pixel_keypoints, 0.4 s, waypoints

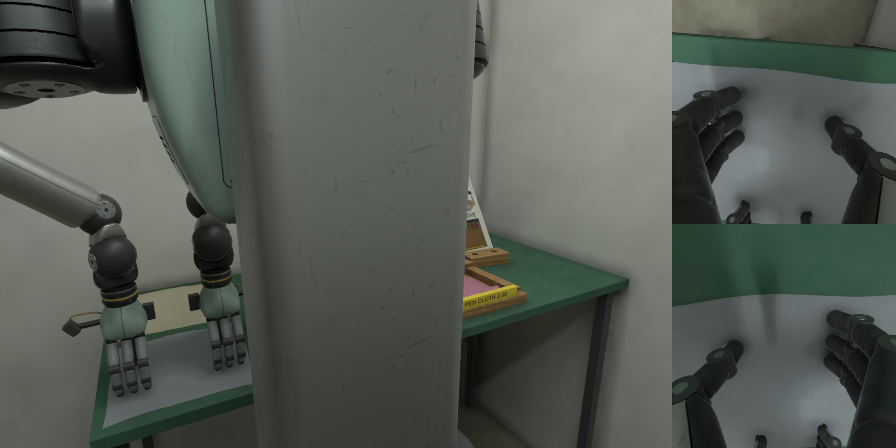R -232 259 886, 4 97 25, 42 21 -88, 75, tips 0 -47 145, 23 46 147, 0 46 147, -23 46 146. L -390 283 817, 4 97 25, -41 -22 89, 76, tips 0 48 145, 23 -45 146, 0 -46 146, -23 -45 146. Base. Camera 490, -3 -96 -26

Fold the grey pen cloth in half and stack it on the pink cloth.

R382605502385672495393699507t500508500i500491500m500491500r500491500 L288635501298703493298737508t500492500i500509500m500509500r500509500 B500500500
